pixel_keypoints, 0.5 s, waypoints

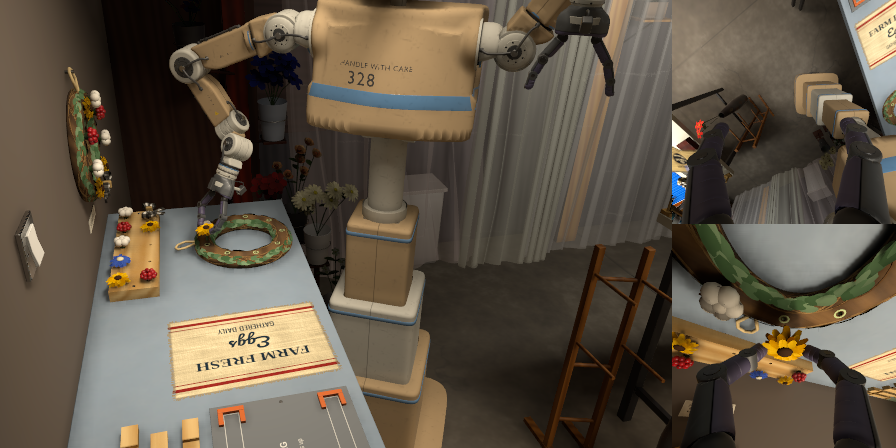R -363 5 1653, -37 92 8, 70 34 -62, 40, tips 0 -28 146, 0 29 146. L 452 -268 1140, -3 89 46, -97 -14 21, 126, tips 0 75 146, 0 -74 147. Base. Camera 1719, 3 -89 -46

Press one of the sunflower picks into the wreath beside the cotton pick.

R386449504366504501375512507t500531486i500455477 L744196500692288500771298500 B500500500
